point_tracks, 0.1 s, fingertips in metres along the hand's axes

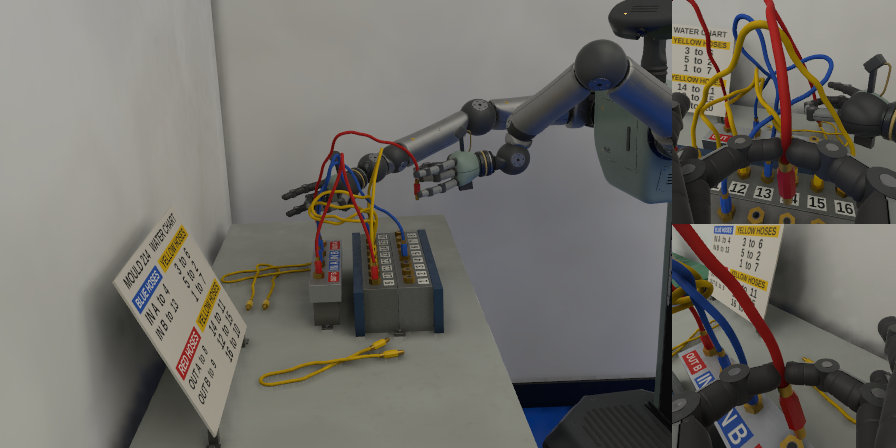R -53 -36 1898, -62 45 -64, -76 -15 63, 1, tips 0 -11 128, 23 77 146, 0 7 131, -23 77 145. L 179 -110 1837, -98 18 -8, -13 -28 95, 1, tips 0 11 129, 23 -77 146, 0 -8 131, -23 -77 145. Base. Camera 726, -5 -95 -30
0: (343.8, 186.2, 1.974)
1: (315.6, 208.4, 1.891)
2: (309.1, 207.1, 1.904)
3 thumb: (0.000, -0.011, 0.128)
4 index: (0.023, 0.077, 0.146)
5 middle: (0.000, 0.007, 0.131)
6 ring: (-0.023, 0.077, 0.145)
10: (464.4, 165.7, 1.846)
11: (412.5, 173.7, 1.846)
12: (414.5, 175.7, 1.827)
13 thumb: (0.000, 0.011, 0.129)
14 index: (0.023, -0.077, 0.146)
15 middle: (0.000, -0.008, 0.131)
16 ring: (-0.023, -0.077, 0.145)
base: (0.000, 0.000, 0.000)

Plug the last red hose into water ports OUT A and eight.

0: (341.0, 193.5, 1.957)
1: (312.0, 216.0, 1.875)
2: (305.7, 214.7, 1.887)
3 thumb: (0.000, 0.001, 0.121)
4 index: (0.023, 0.075, 0.146)
5 middle: (0.000, -0.013, 0.117)
6 ring: (-0.023, 0.075, 0.146)
10: (460.9, 172.5, 1.846)
11: (408.9, 180.4, 1.846)
12: (410.8, 182.4, 1.827)
13 thumb: (0.000, 0.000, 0.122)
14 index: (0.023, -0.077, 0.145)
15 middle: (0.000, 0.011, 0.118)
16 ring: (-0.023, -0.078, 0.145)
